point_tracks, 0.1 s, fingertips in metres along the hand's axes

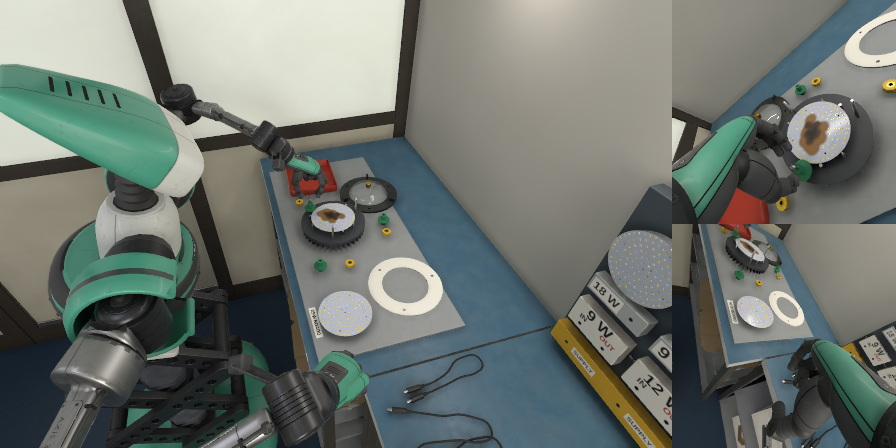R -6 288 649, 2 74 67, 50 -59 64, 29, tips 16 16 107, 16 78 107, 6 43 74, -10 40 66, -22 39 59. L -78 -90 1137, 1 74 67, -97 18 -18, 32, tips 15 -23 124, 24 -70 126, 7 -71 125, -10 -40 66, -21 -39 59. Base. Camera 1605, -1 -74 -67
0: (329.1, 358.9, 0.569)
1: (323.7, 408.7, 0.634)
2: (338.7, 383.0, 0.665)
3 thumb: (0.016, 0.016, 0.107)
4 index: (0.016, 0.078, 0.107)
5 middle: (0.006, 0.043, 0.074)
6 ring: (-0.010, 0.040, 0.066)
7 little: (-0.022, 0.039, 0.059)
10: (306.0, 157.3, 1.056)
11: (299.7, 193.9, 1.132)
12: (317.2, 190.9, 1.142)
13 thumb: (0.015, -0.023, 0.124)
14 index: (0.024, -0.070, 0.126)
15 middle: (0.007, -0.071, 0.125)
16 ring: (-0.010, -0.040, 0.066)
17 little: (-0.021, -0.039, 0.059)
base: (0.000, 0.000, 0.000)

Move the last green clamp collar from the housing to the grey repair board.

0: (329.0, 358.8, 0.569)
1: (323.6, 408.7, 0.633)
2: (338.6, 382.9, 0.665)
3 thumb: (0.016, 0.016, 0.108)
4 index: (0.015, 0.078, 0.107)
6 ring: (-0.010, 0.040, 0.065)
10: (306.0, 158.1, 1.058)
11: (299.7, 194.5, 1.134)
12: (317.2, 191.5, 1.144)
14 index: (0.024, -0.071, 0.126)
15 middle: (0.007, -0.070, 0.125)
16 ring: (-0.010, -0.041, 0.065)
17 little: (-0.021, -0.039, 0.060)
